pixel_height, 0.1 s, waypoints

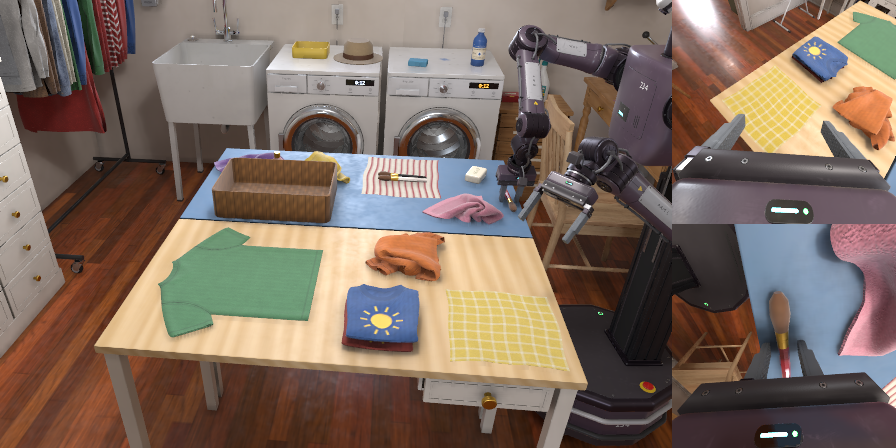R 563 854 1592, 1 97 26, -100 0 4, 38. L 482 662 1098, -58 71 -41, -58 0 81, 110. Base. Camera 870, 0 51 86, 100 0 0

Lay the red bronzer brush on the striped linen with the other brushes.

R508197016500501500496 L544225208500500500500
